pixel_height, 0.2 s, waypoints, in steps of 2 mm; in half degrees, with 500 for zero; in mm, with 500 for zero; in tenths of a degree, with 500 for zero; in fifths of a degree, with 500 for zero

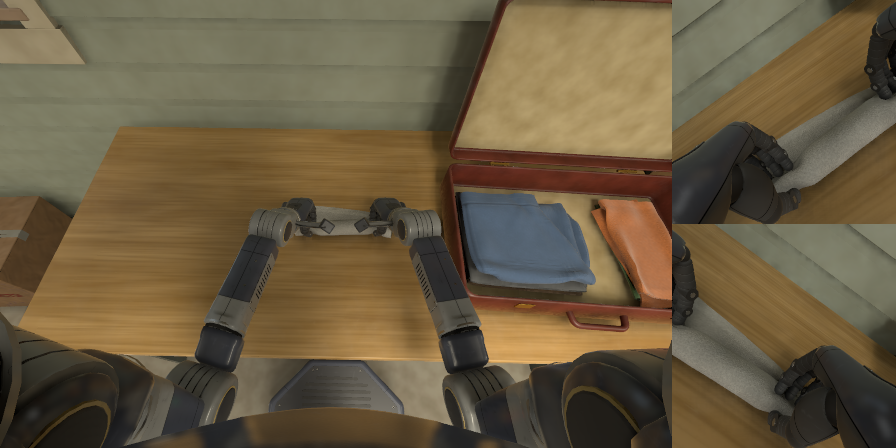R 106 728 410, -14 99 1, -9 -3 100, 20, tips 15 30 124, 21 64 125, 4 66 125, -12 61 122, -27 62 109. L -69 728 409, 14 99 1, -11 3 -99, 21, tips 15 -29 125, 20 -64 126, 4 -65 125, -13 -65 122, -28 -67 110. Base. Head 1 60. Camera 1560, 0 87 50, 100 0 0

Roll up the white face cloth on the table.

R375227416487499500499t500501500i500499500m500500500r500500500l500500500 L309227417487500500499t500500500i500500500r500500500l500500500 B500500500 E500499
